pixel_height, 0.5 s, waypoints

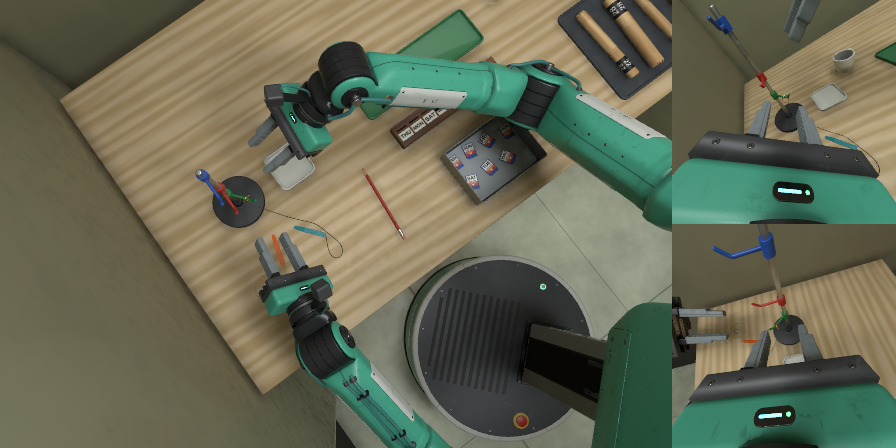R -127 796 204, -66 64 -38, -50 0 87, 42. L -116 844 56, -46 30 83, 79 57 23, 38. Camera 1014, -1 99 11, 100 1 0

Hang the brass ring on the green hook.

R265151218500500500500 L272242170500500500500
